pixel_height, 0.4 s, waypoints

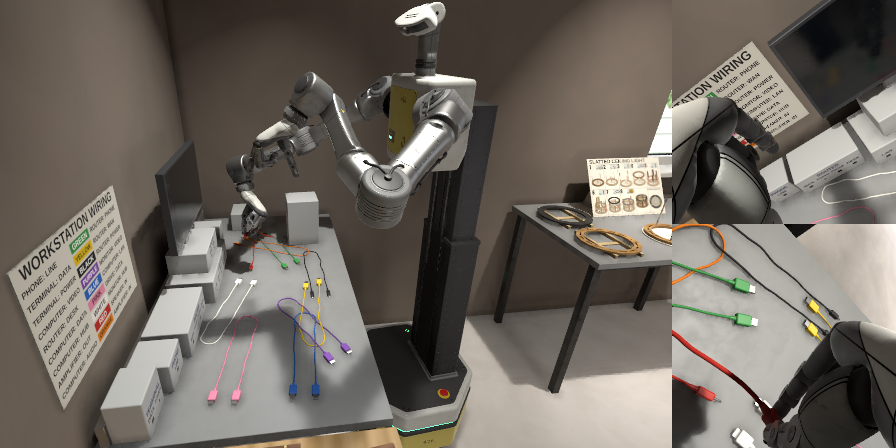R -311 611 1237, -39 87 -29, 92 36 -17, 0, tips 17 40 134, 18 62 136, 7 49 68, -11 46 60. L -165 307 975, 0 100 0, 98 0 22, 73, tips 9 10 133, 16 -112 134, 7 -47 80, -11 -44 71. Base. Camera 776, 1 42 91, 100 -1 0

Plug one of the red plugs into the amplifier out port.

R246231165500502501501t502509498i501490496m500499500r500500501 L271173469500500500501t500500500i500500501m500500500r500500500 B500500500
